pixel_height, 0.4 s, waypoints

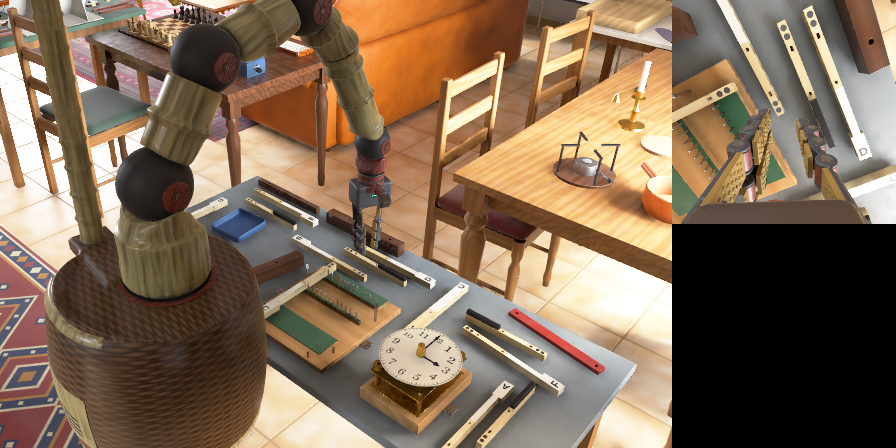R 96 982 1431, 0 100 -1, 91 0 41, 28. Base. Camera 1095, 1 54 84, 100 -2 0

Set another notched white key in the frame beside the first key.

R396241085500453500500 B500500500
